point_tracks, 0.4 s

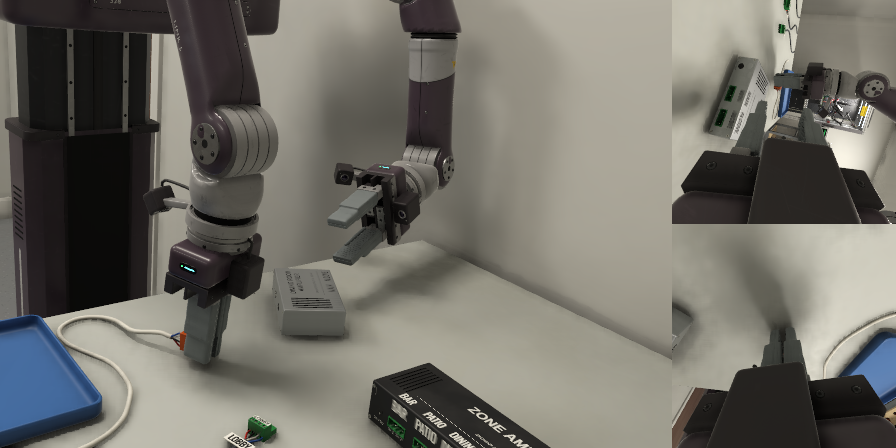R -139 126 722, -20 91 37, -41 26 -87, 6. L 11 17 860, -55 46 -69, -13 -87 -48, 42. Camera 1196, 11 -94 -33
0: (217.9, 240.4, 0.678)
1: (209.1, 338.8, 0.734)
2: (194.5, 349.4, 0.710)
10: (391.5, 195.1, 0.943)
11: (340.4, 215.1, 0.845)
12: (346.5, 258.1, 0.875)

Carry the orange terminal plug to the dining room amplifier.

0: (257.0, 200.1, 0.689)
1: (256.2, 298.0, 0.750)
2: (243.2, 305.2, 0.735)
10: (391.3, 194.8, 0.944)
11: (340.2, 214.7, 0.846)
12: (346.3, 257.7, 0.876)
